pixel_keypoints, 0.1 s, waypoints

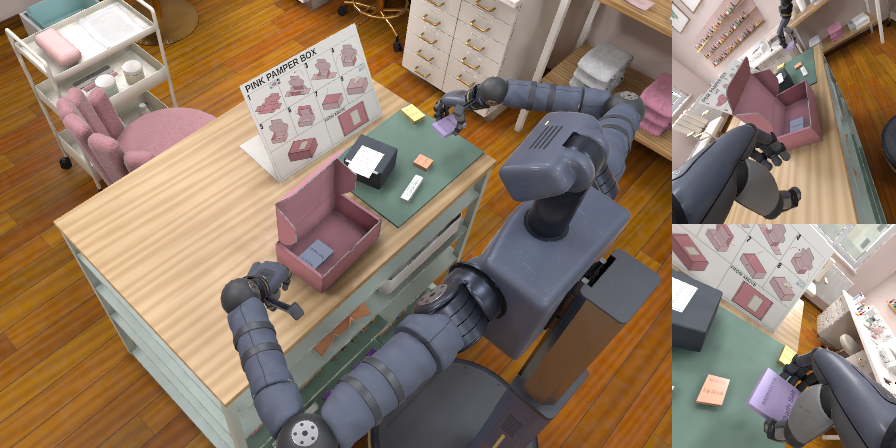R 320 -286 1786, -3 58 81, -61 -66 44, 50, tips 16 13 124, 21 78 125, 4 78 125, -12 77 121, -28 90 109. L -127 157 1365, 0 52 86, -33 81 -49, 37, tips 15 -21 124, 21 -73 125, 4 -73 125, -12 -73 121, -27 -75 109. Base. Camera 2233, 3 -59 -81

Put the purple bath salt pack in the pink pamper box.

R609313471607370474594352471t500518497i500490499m500495499r500497500l500500500 L437568500436624499446587501t500500500m500500500r500500500l499500500 B500500500
